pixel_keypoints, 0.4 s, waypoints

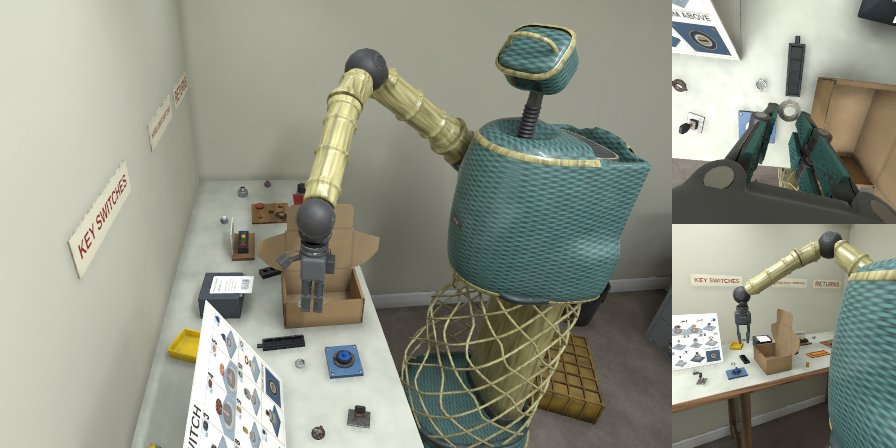R -58 187 1052, -6 86 50, 2 -50 86, 26. Base. Camera 850, 5 -86 -50

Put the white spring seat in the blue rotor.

R516588490515654494511638488 B500500500
